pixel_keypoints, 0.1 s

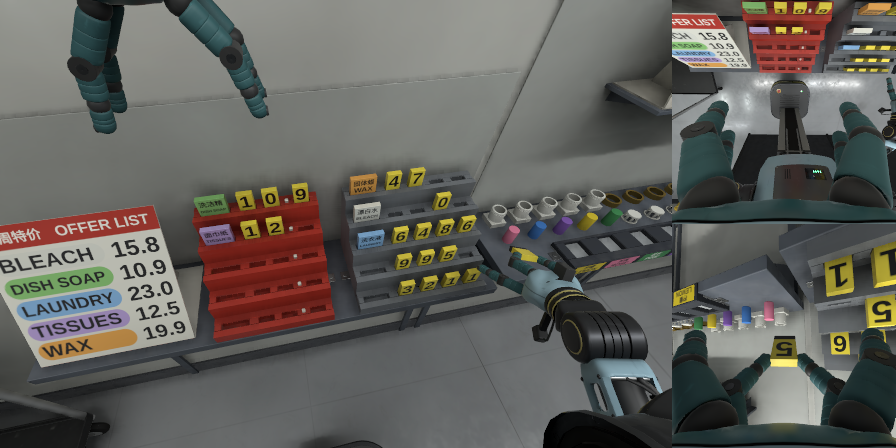R 389 88 602, 17 -28 94, -98 -17 12, 112, tips 18 -84 121, 19 84 122, -19 21 132, -19 -22 132. L -141 -114 275, 0 66 75, 98 -15 13, 112, tips 19 66 131, 19 -66 131, -19 -66 131, -19 66 131. Base. Head -11 49. Camera 1450, 0 -66 -75

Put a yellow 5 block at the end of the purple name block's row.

R700566517709557511642535527t500500500i500500500m500487496r500514496 L278094506421306504274326504 B500500500 E500499
